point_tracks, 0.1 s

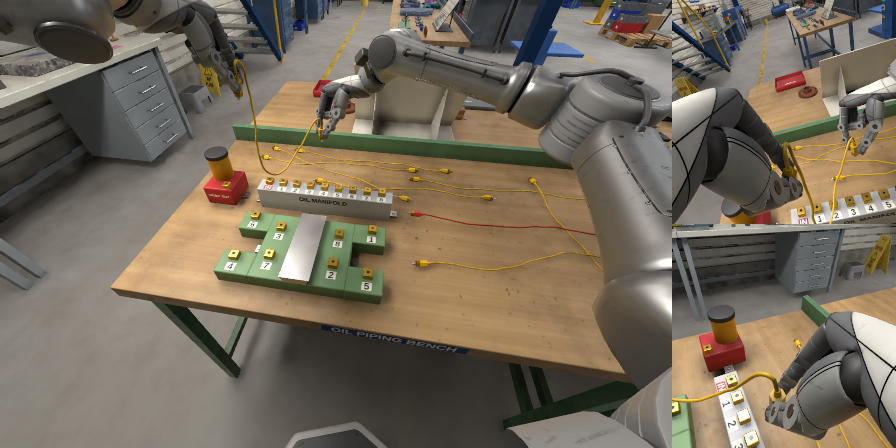R -32 -232 652, -41 82 41, -61 -57 55, 2, tips 16 37 135, 17 62 136, 7 49 68, -11 47 60. L -171 -243 446, 33 52 79, 2 83 -56, 1, tips 16 -38 135, 17 -62 136, 7 -49 68, -11 -47 60. Base. Head -9 46. Camera 540, 0 -69 -72
0: (342.2, 78.3, 0.604)
1: (324.5, 130.6, 0.646)
2: (319.3, 127.2, 0.658)
3: (0.016, 0.037, 0.135)
4: (0.017, 0.062, 0.136)
5: (0.007, 0.049, 0.068)
6: (-0.011, 0.047, 0.060)
10: (177.1, -6.6, 0.352)
11: (232.6, 82.4, 0.440)
12: (235.0, 75.8, 0.452)
13: (0.016, -0.038, 0.135)
14: (0.017, -0.062, 0.136)
15: (0.007, -0.049, 0.068)
16: (-0.011, -0.047, 0.060)
base: (0.000, 0.000, 0.000)
head: (-0.151, 0.801)

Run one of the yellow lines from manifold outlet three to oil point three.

0: (340.8, 92.6, 0.625)
1: (323.2, 142.0, 0.668)
2: (318.7, 138.8, 0.679)
3: (0.021, 0.058, 0.128)
4: (0.021, 0.044, 0.129)
10: (170.7, -3.4, 0.355)
11: (231.1, 82.7, 0.440)
12: (232.5, 77.1, 0.452)
13: (0.018, -0.056, 0.129)
14: (0.020, -0.043, 0.129)
